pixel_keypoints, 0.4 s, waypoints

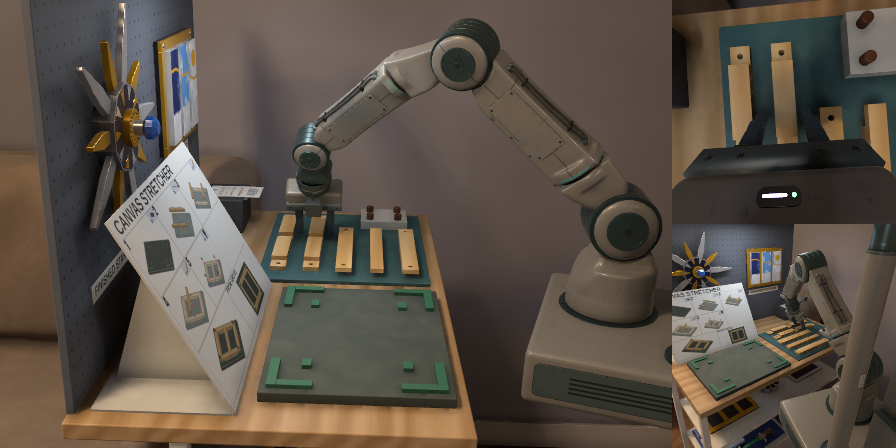R -43 7 1651, 0 68 73, 100 2 -2, 50. Camera 1386, 2 -94 -33

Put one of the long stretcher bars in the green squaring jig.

R477442500471504500486504500
